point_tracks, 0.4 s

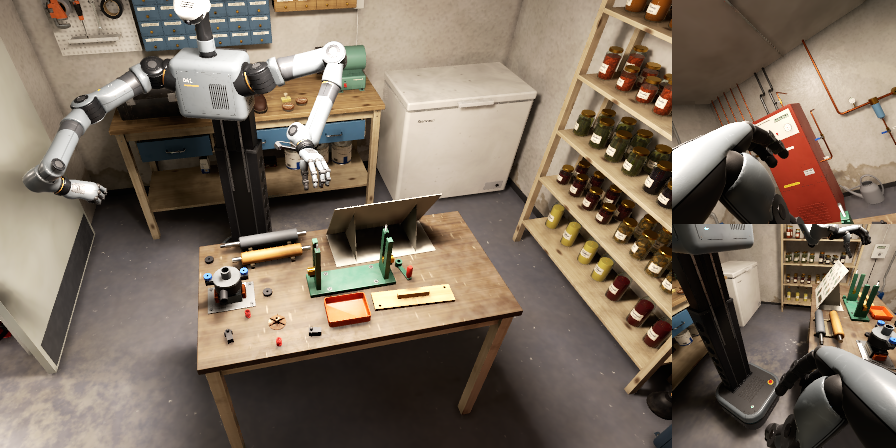R -884 -103 1622, -18 27 95, 98 5 17, 19, tips 17 22 123, 26 71 125, 6 44 75, -13 40 66. L -81 -134 1511, 10 99 3, -47 2 88, 78, tips 17 1 124, 28 -93 125, 6 -92 125, -17 -93 121. Base. Camera 1288, 1 -75 -66
0: (82.8, 183.4, 1.509)
1: (88.9, 194.6, 1.619)
2: (100.4, 195.3, 1.626)
3: (0.017, 0.022, 0.123)
4: (0.026, 0.071, 0.125)
5: (0.006, 0.044, 0.075)
6: (-0.013, 0.040, 0.066)
10: (307.7, 148.8, 1.508)
11: (305.3, 185.3, 1.554)
12: (317.5, 182.4, 1.468)
13: (0.017, 0.001, 0.124)
14: (0.028, -0.093, 0.125)
15: (0.006, -0.092, 0.125)
16: (-0.017, -0.093, 0.121)
base: (0.000, 0.000, 0.000)

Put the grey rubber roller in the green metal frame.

0: (82.7, 183.5, 1.509)
1: (88.8, 194.7, 1.619)
2: (100.4, 195.4, 1.626)
10: (293.3, 166.1, 1.560)
11: (295.4, 196.7, 1.634)
12: (299.8, 201.4, 1.554)
13: (0.017, -0.011, 0.124)
14: (0.028, -0.088, 0.125)
15: (0.006, -0.088, 0.125)
16: (-0.017, -0.091, 0.121)
